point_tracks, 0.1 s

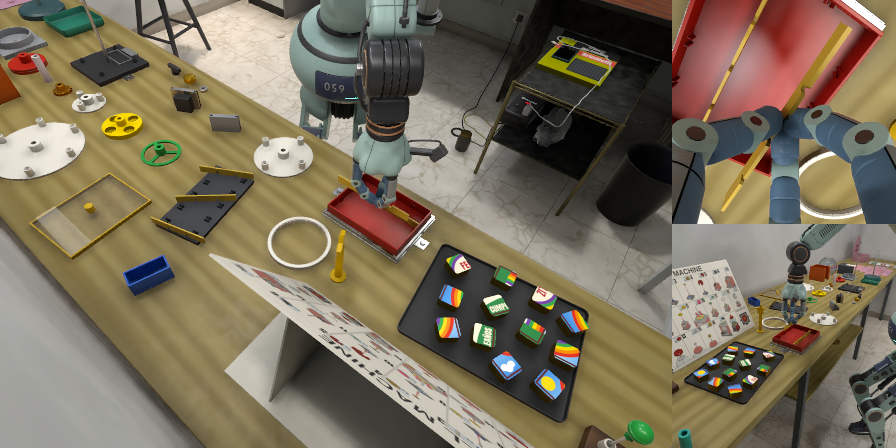R 75 -48 721, 0 64 77, -62 61 -50, 0, tips 0 -9 146, 6 4 146, -5 4 146. Base. Camera 609, 4 -63 -78
0: (382.0, 144.7, 0.629)
1: (379.2, 193.5, 0.727)
2: (373.1, 199.7, 0.716)
3: (0.000, -0.009, 0.146)
4: (0.006, 0.004, 0.146)
5: (-0.005, 0.004, 0.146)
base: (0.000, 0.000, 0.000)

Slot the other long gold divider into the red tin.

0: (386.4, 153.9, 0.640)
1: (385.1, 199.6, 0.739)
2: (377.0, 208.0, 0.726)
3: (0.000, 0.005, 0.137)
4: (-0.013, -0.008, 0.132)
5: (0.012, -0.007, 0.132)
